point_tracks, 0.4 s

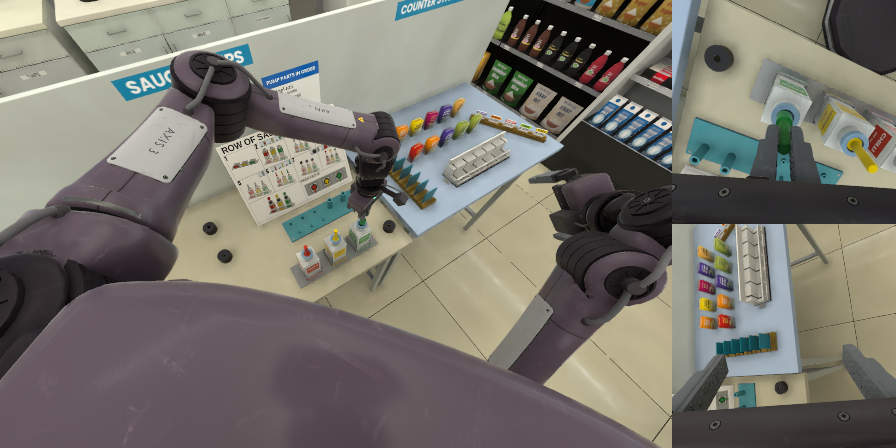R 411 -32 465, 20 -15 97, 44 90 5, 110. L 82 -30 717, 0 50 87, -64 66 -38, 10. Base. Camera 1580, 0 -50 -87
0: (604.3, 213.4, 0.349)
1: (535.8, 175.9, 0.462)
2: (563.0, 236.8, 0.468)
10: (367.4, 187.5, 0.613)
11: (359.6, 216.2, 0.711)
12: (365.7, 209.7, 0.723)
base: (0.000, 0.000, 0.000)

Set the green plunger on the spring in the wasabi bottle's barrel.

0: (604.4, 213.6, 0.349)
1: (535.9, 175.9, 0.462)
2: (563.1, 236.9, 0.468)
10: (366.3, 193.5, 0.634)
11: (359.8, 219.5, 0.734)
12: (363.8, 215.2, 0.742)
